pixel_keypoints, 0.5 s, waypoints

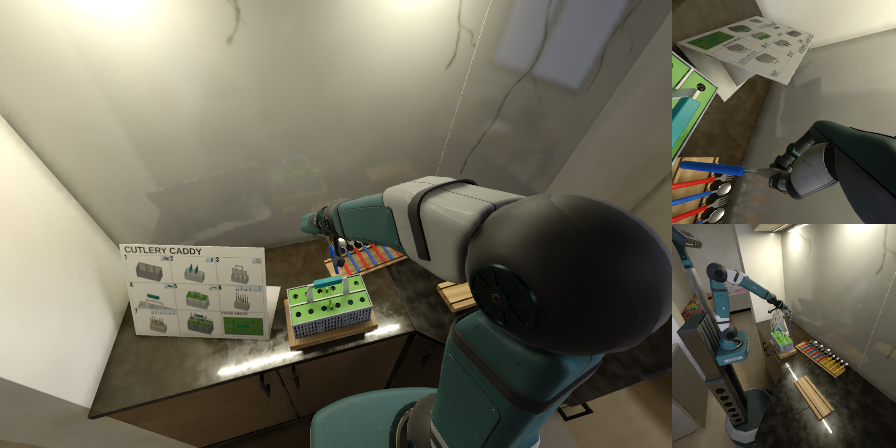R -30 20 728, 31 18 93, -92 -19 34, 0, tips 15 37 125, 24 51 126, 6 53 124. Base. Camera 820, 0 -72 -69

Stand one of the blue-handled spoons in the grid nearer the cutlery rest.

R475501492494514494488511494t502512496i499497498m500496498 B500500500
